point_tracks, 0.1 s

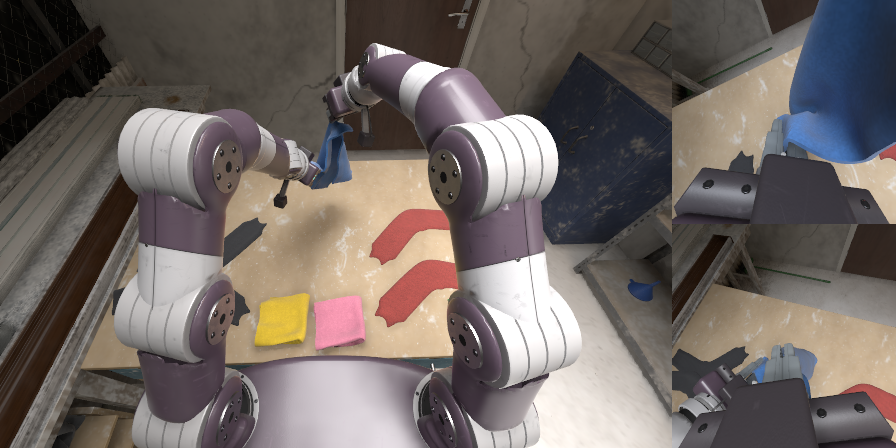R -5 -252 667, -35 -4 94, 87 -39 31, 3. L -80 -141 770, 10 -8 99, 83 55 -3, 7. Base. Head 0 52. Camera 1596, 0 -62 -79
0: (354.5, 94.3, 0.554)
1: (328.7, 115.5, 0.663)
2: (337.4, 112.7, 0.670)
10: (294.5, 164.8, 0.651)
11: (309.2, 173.0, 0.769)
12: (300.8, 167.4, 0.770)
base: (0.000, 0.000, 0.000)
head: (-0.001, 0.906)

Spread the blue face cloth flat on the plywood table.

0: (356.6, 101.9, 0.566)
1: (331.4, 121.9, 0.675)
2: (338.8, 119.4, 0.681)
10: (286.8, 160.2, 0.647)
11: (300.6, 169.4, 0.766)
12: (294.9, 164.4, 0.767)
